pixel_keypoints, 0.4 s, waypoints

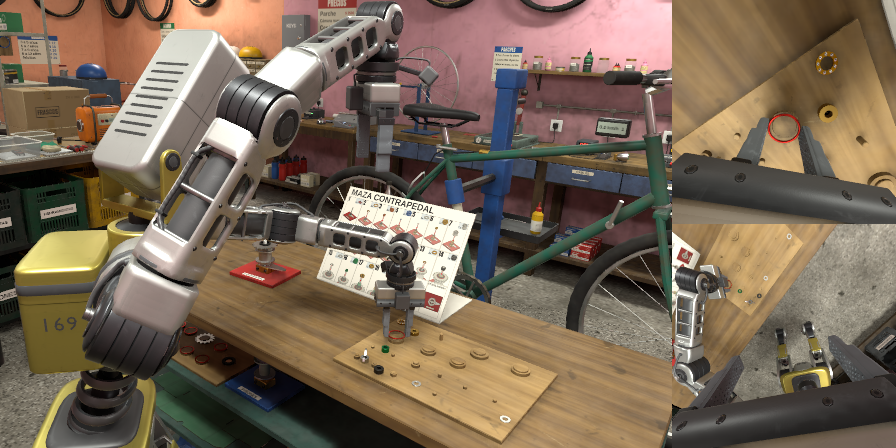R 60 -111 891, -3 95 31, 21 31 -93, 110. L 144 254 1279, -3 95 30, 100 1 7, 40. Base. Camera 661, 3 -95 -31

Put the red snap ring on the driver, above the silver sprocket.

R539288500 L562537486569608486548608487 B500500500
